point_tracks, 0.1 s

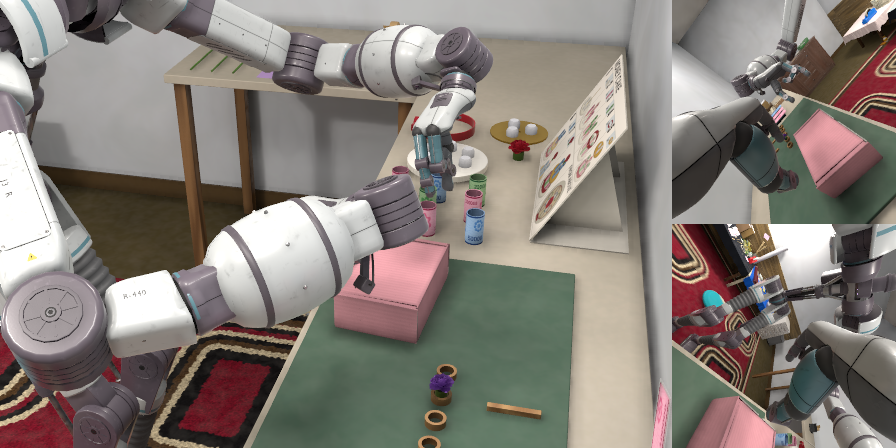R -22 33 1362, 8 32 95, -92 -34 20, 58, tips 21 4 153, 21 111 154, 8 54 93. L 182 -72 1515, 9 99 13, 48 -16 86, 39, tips 21 -17 153, 21 -99 155, 9 -54 93. Base. Camera 900, -2 -87 -50
0: (312.8, 219.5, 1.249)
1: (343.4, 252.0, 1.354)
2: (298.7, 235.1, 1.370)
3: (0.021, 0.004, 0.153)
4: (0.021, 0.111, 0.154)
5: (0.008, 0.054, 0.093)
10: (432.4, 114.4, 1.500)
11: (443.7, 180.4, 1.540)
12: (431.0, 184.2, 1.490)
13: (0.021, -0.017, 0.153)
14: (0.021, -0.099, 0.155)
15: (0.009, -0.054, 0.093)
base: (0.000, 0.000, 0.000)

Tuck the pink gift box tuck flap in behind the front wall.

done
